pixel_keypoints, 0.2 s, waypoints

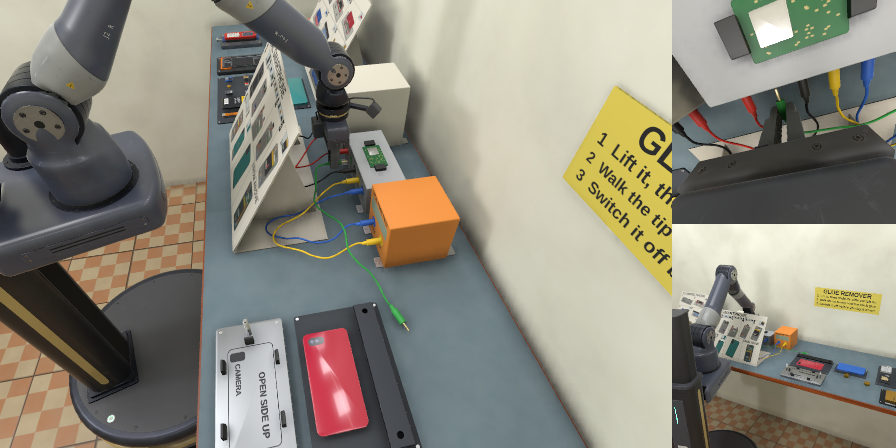R -5 -146 885, 0 68 73, 20 72 -67, 10. Base. Camera 602, 0 -68 -74

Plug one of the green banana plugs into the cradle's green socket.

R496336499495401496498409503 B500501500
